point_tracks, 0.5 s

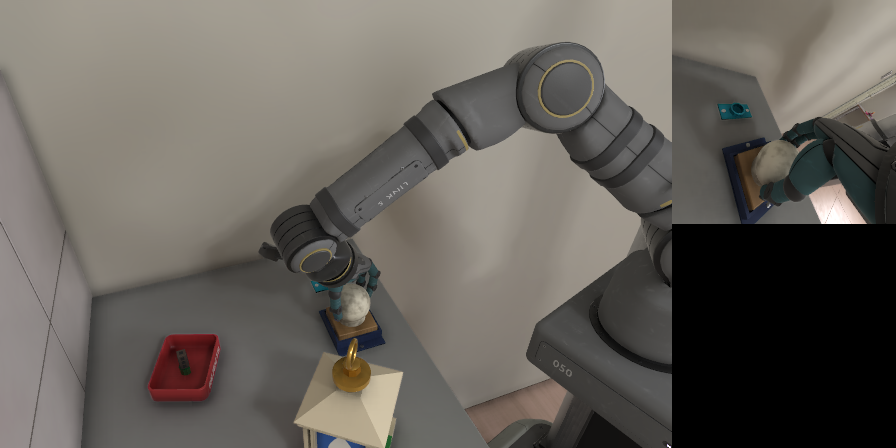R 23 118 738, 1 81 58, 65 -45 62, 53, tips 10 6 104, 21 71 105, 4 72 105. Base. Camera 580, -1 -82 -58
0: (350.9, 237.8, 0.668)
1: (334.4, 313.1, 0.715)
2: (364.2, 287.4, 0.760)
3: (0.010, 0.006, 0.104)
4: (0.021, 0.071, 0.105)
5: (0.004, 0.072, 0.105)
base: (0.000, 0.000, 0.000)

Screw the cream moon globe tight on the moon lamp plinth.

0: (351.6, 231.3, 0.661)
1: (329.7, 311.9, 0.702)
2: (369.5, 278.6, 0.760)
3: (0.011, -0.005, 0.104)
4: (0.019, 0.083, 0.105)
5: (0.004, 0.084, 0.105)
base: (0.000, 0.000, 0.001)
